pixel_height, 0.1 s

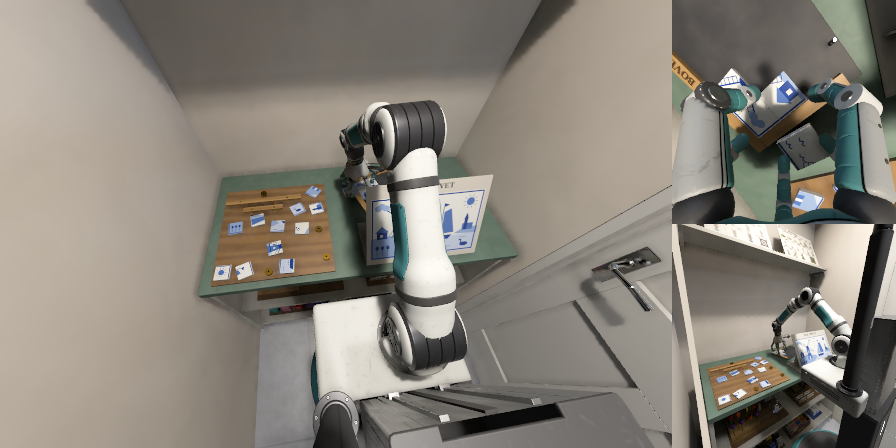R 103 707 674, 19 98 6, -93 20 -31, 95, tips 0 -55 147, 53 -17 147, 33 45 147, -33 45 147, -53 -17 147. Base. Head -8 56. Camera 778, 0 83 56, 100 0 0

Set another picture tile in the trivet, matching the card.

R371179071500495500485t500500500i500500500m491498499r508498499l500500500 B500500500 E500500
